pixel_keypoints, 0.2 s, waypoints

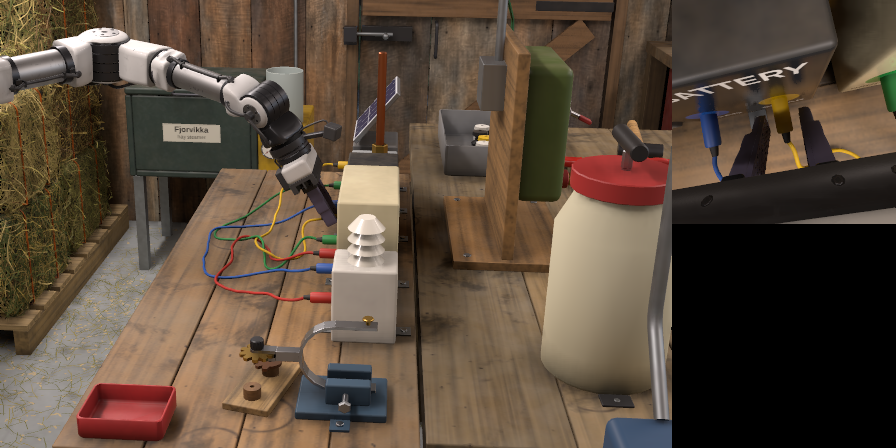R -10 -17 1609, 49 83 28, -6 35 -93, 30. Camera 605, 1 -94 -35

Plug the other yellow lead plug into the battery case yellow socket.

R455393500491472501488488498
